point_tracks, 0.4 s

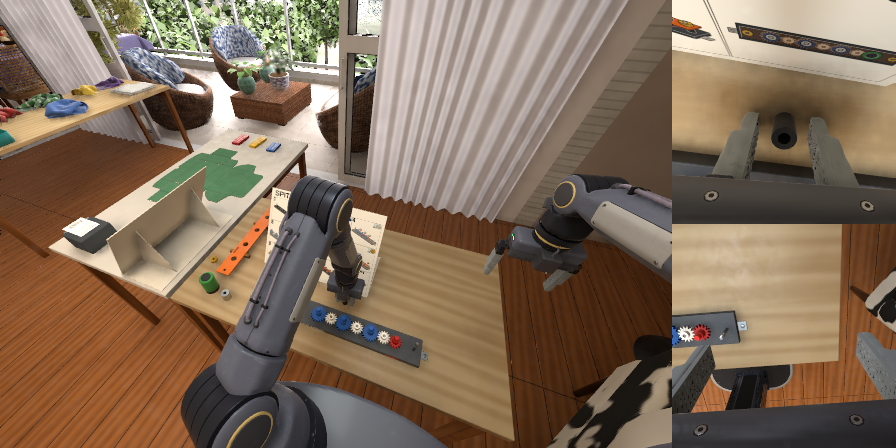R 400 115 557, 0 71 71, 94 25 -25, 110. L 31 262 868, 0 70 71, 96 20 -20, 38. Base. Camera 1598, 0 -71 -71
0: (549.5, 239.1, 0.472)
1: (484.9, 266.8, 0.573)
2: (550.7, 284.2, 0.541)
10: (345.0, 280.3, 0.783)
11: (352.2, 301.6, 0.862)
12: (336.0, 297.1, 0.874)
base: (0.000, 0.000, 0.000)

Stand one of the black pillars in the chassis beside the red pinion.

0: (549.4, 239.1, 0.473)
1: (484.8, 266.7, 0.573)
2: (550.6, 284.2, 0.541)
10: (345.0, 280.4, 0.782)
11: (347.0, 300.2, 0.866)
12: (341.2, 298.6, 0.870)
